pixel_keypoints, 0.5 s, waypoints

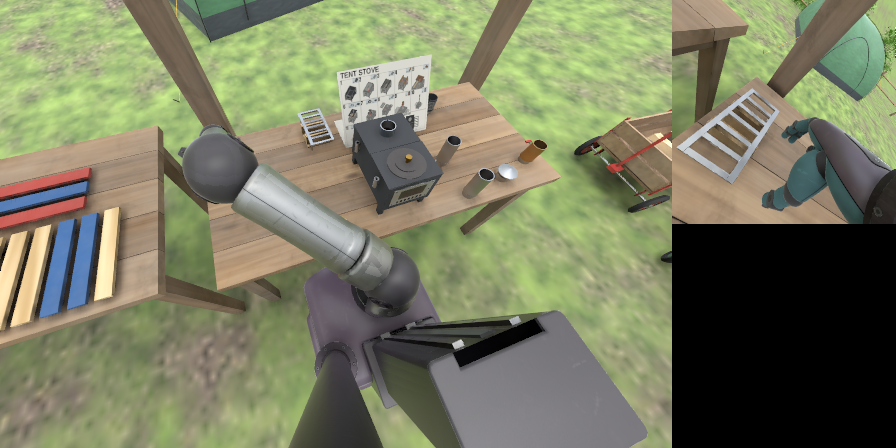R -378 -225 833, 0 44 90, -36 -84 41, 86, tips 15 -4 124, 24 97 125, 6 97 125, -10 40 66, -21 39 59. Base. Camera 802, 0 -44 -90

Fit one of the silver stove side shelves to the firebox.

R359376525378426525376398519t500500500i500500500m500500500r500500500l500500500
